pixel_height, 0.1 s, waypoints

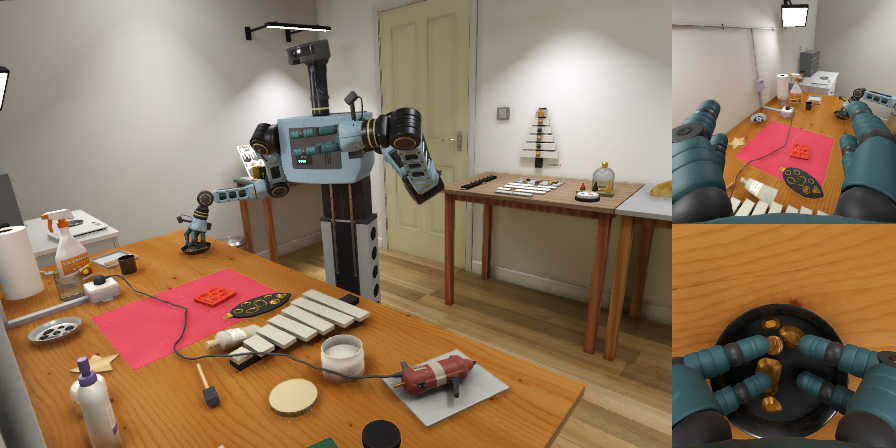R -648 555 1614, -34 91 -23, -55 0 84, 21, tips 19 -19 109, 19 19 109, -19 19 109, -19 -19 109. L -68 86 946, -94 7 33, 34 3 94, 112, tips 19 66 131, 19 -66 131, -19 -66 131, -19 66 131. Base. Camera 568, -2 29 96, 100 7 0

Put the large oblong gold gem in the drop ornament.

R190248013501500500499t500500500i500500500m500500500r500499501 L308140481 B500500500
